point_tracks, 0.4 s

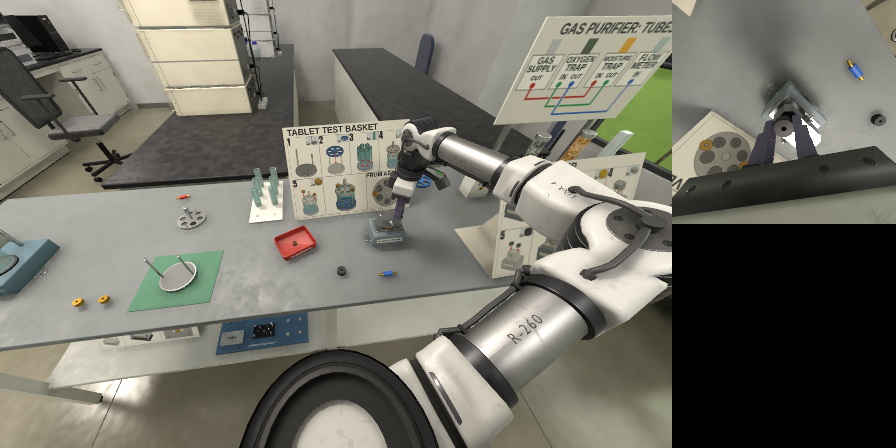R 185 -41 656, 0 70 72, -44 64 -63, 24. Base. Camera 558, 0 -70 -72
0: (408.0, 174.0, 0.569)
1: (400.3, 204.5, 0.669)
2: (396.3, 213.7, 0.642)
base: (0.000, 0.000, 0.000)

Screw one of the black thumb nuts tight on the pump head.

0: (408.1, 173.7, 0.569)
1: (401.1, 202.8, 0.673)
2: (395.6, 215.0, 0.636)
